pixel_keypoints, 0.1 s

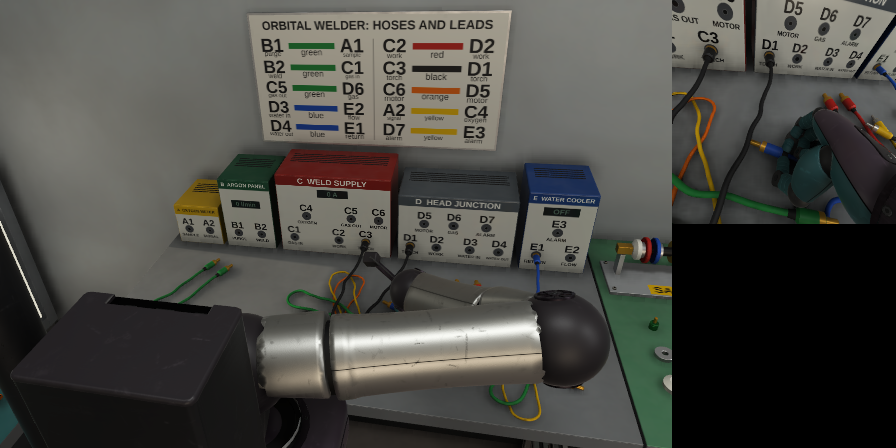R 137 189 1139, -26 65 72, 65 -43 63, 0, tips 18 36 105, 19 56 107, 6 43 73, -10 40 64, -21 39 58. Base. Camera 761, -5 -85 -53

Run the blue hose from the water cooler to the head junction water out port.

R586583498562636498567628498t500504499i501495499m500500497r500500497l501500498 B500500500
